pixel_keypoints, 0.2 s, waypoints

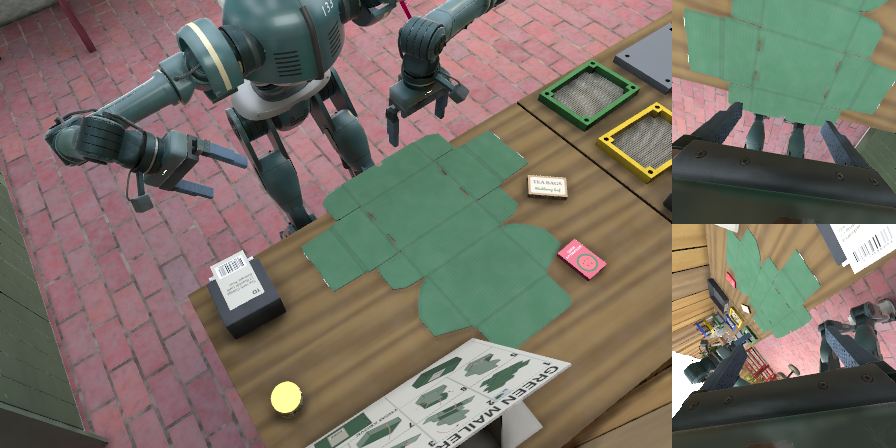R -203 -84 874, 75 21 62, -65 40 65, 110. L 166 -201 997, 9 53 84, -82 53 -24, 110. Base. Camera 957, -9 -53 -84

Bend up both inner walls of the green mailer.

R343413506426408510389460508 L582284500 B500500500
